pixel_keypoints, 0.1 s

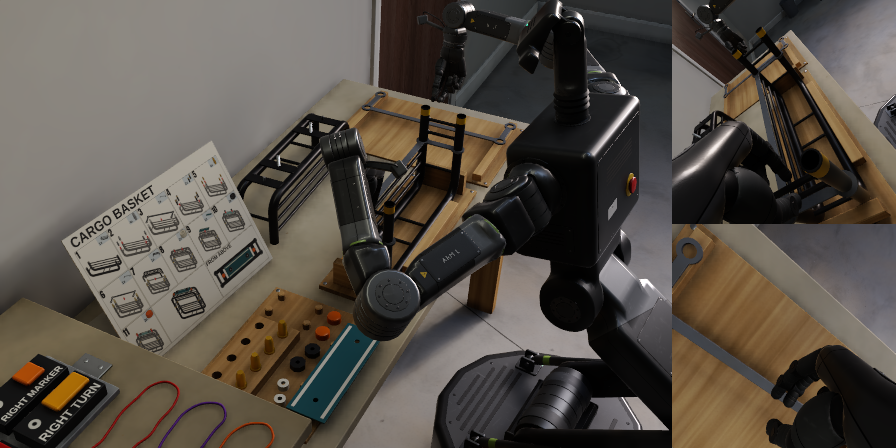R 276 -357 2266, -36 92 -17, 29 29 91, 19, tips 15 30 124, 24 64 126, 6 64 125, -10 41 66, -21 39 59. L 68 -33 1661, 0 79 61, -40 56 -72, 6, tips 15 -32 124, 15 -61 125, 7 -44 67, -10 -42 59, -21 -39 55. Base. Camera 1180, 0 -80 -60

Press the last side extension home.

R613249500597303502599310498t500500500i500500500r500500500l499500499 L534400500531478501534470499t500500500i500499500m500500505r500501504l500500502 B500500500
